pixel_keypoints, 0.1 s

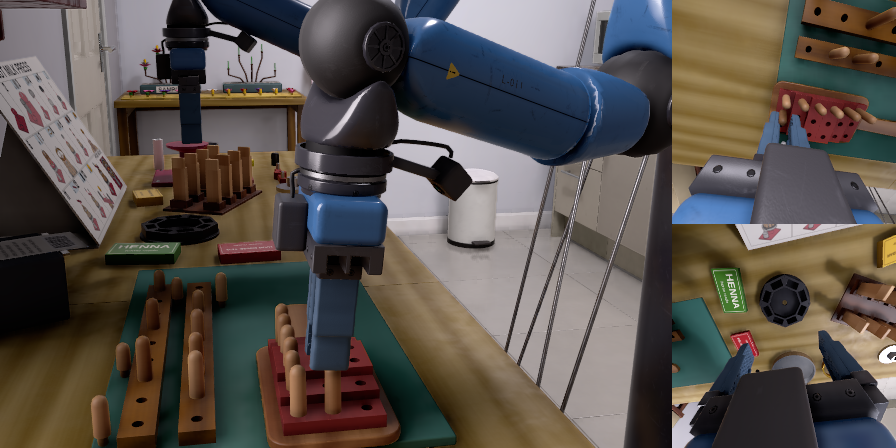R -220 -142 1109, 0 97 26, -18 -26 95, 94. L -7 93 552, -9 97 24, -17 -26 95, 16. Base. Camera 316, 0 -97 -26

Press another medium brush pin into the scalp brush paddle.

R352239500 L460411485446631491451663479 B500500500
